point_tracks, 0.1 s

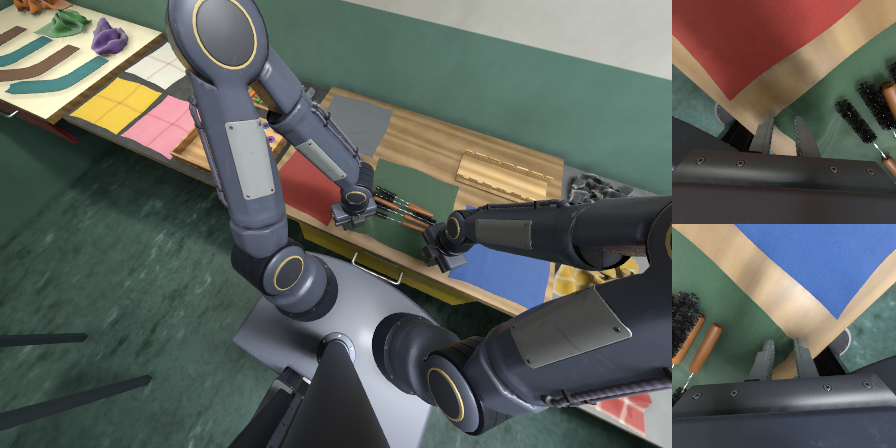R 262 95 647, 0 41 91, 32 87 -38, 25. L 45 2 689, 0 40 91, 95 -30 13, 26. Base. Head 30 66. Camera 1464, 0 -40 -91
0: (446.7, 243.0, 0.538)
1: (424.0, 249.6, 0.656)
2: (431.5, 264.2, 0.639)
10: (352.8, 204.5, 0.579)
11: (357.0, 221.3, 0.692)
12: (342.7, 225.9, 0.685)
base: (0.000, 0.000, 0.000)
head: (0.519, 1.154)

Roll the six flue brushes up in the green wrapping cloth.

0: (445.7, 241.7, 0.541)
1: (423.4, 248.7, 0.659)
2: (430.6, 262.8, 0.643)
10: (354.4, 204.2, 0.580)
11: (358.2, 221.0, 0.693)
12: (344.0, 225.5, 0.687)
